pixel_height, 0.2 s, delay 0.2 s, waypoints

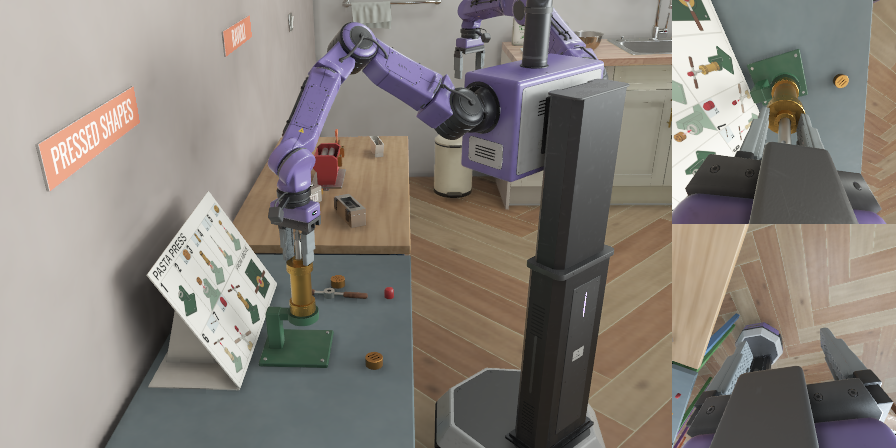R 449 495 2322, 0 100 0, 81 0 59, 94. L -106 632 1229, 0 100 0, 85 0 -52, 40. Base. Camera 873, -2 42 91, 100 4 0

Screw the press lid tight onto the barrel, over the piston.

R468072377 L298254241500465500500 B500500500
